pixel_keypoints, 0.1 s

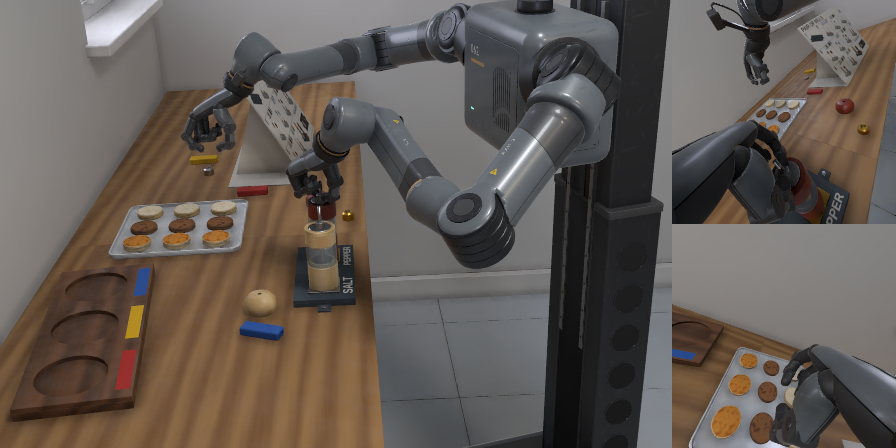R -256 -148 1799, 4 98 21, -96 -3 28, 12, tips 17 26 107, 26 67 109, 6 43 74, -13 40 66. L -31 -45 1646, 14 83 55, 84 19 -51, 3, tips 17 -32 107, 25 -58 109, 6 -45 63, -13 -42 57. Base. Camera 1610, -6 -91 -41

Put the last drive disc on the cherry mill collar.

R372304500384391499367391500t500499500i500500500m500501499r500501499 L472383501487468502479465500t501493498i499507496m500500500r500501500 B500500500
